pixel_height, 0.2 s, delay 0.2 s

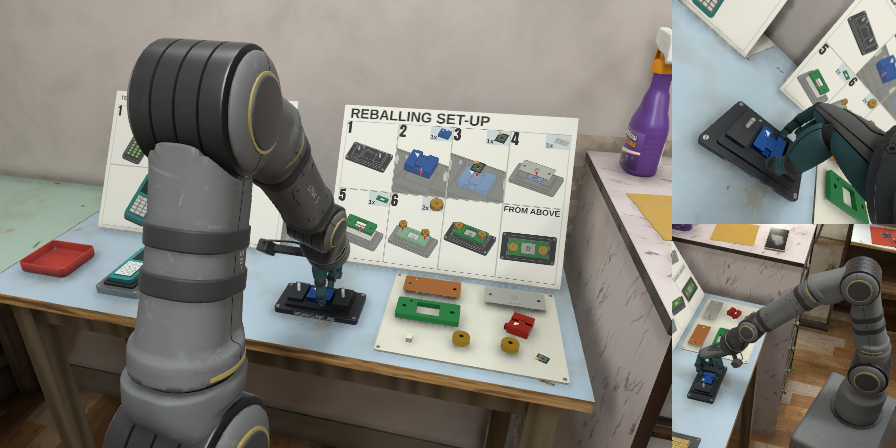R -19 479 691, -8 100 4, 33 -1 94, 21, tips 11 16 104, 13 61 105, 5 38 53. Base. Camera 504, 0 46 89, 100 1 0

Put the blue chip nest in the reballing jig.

R326291023500500500507t502494500i500504500m500499509 B500500500
